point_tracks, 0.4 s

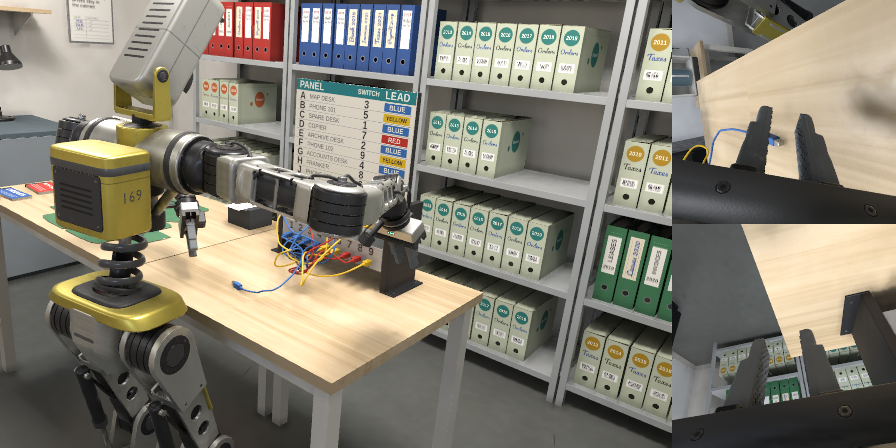R 160 82 1322, 26 73 63, -76 -24 60, 29. L -390 69 1578, 25 82 -51, -26 56 78, 22. Base. Camera 647, 7 -95 -30
0: (394.9, 220.3, 1.246)
1: (414.2, 262.0, 1.307)
2: (396.3, 255.9, 1.337)
10: (186.7, 212.4, 1.639)
11: (191.5, 252.4, 1.594)
12: (192.6, 244.2, 1.561)
base: (0.000, 0.000, 0.000)

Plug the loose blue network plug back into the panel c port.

0: (395.0, 220.3, 1.246)
1: (414.3, 261.9, 1.307)
2: (396.4, 255.8, 1.337)
10: (207.3, 211.1, 1.603)
11: (208.6, 255.1, 1.592)
12: (203.1, 251.8, 1.551)
